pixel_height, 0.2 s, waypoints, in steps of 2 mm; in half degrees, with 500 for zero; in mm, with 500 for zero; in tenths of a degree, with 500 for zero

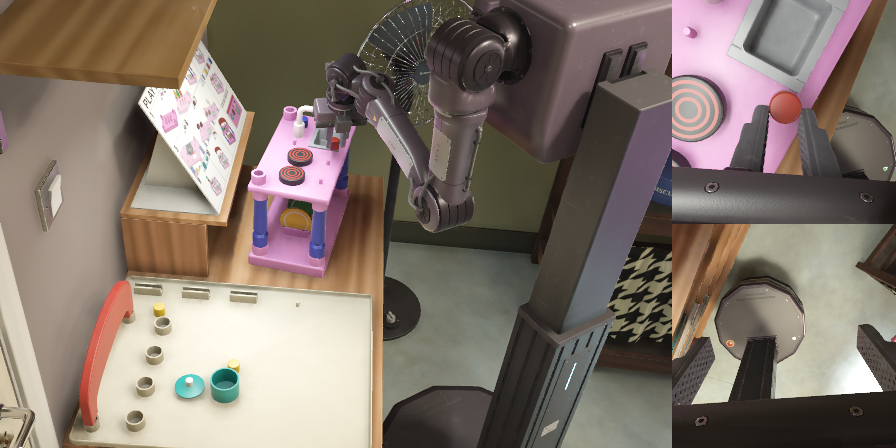R 405 775 1621, 0 100 0, 85 0 53, 110. L 66 962 1474, -4 96 26, 98 -1 20, 22. Base. Camera 1995, 4 63 77, 100 -7 0

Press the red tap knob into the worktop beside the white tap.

R490044610500500500500 L315131520501509501490 B500500500
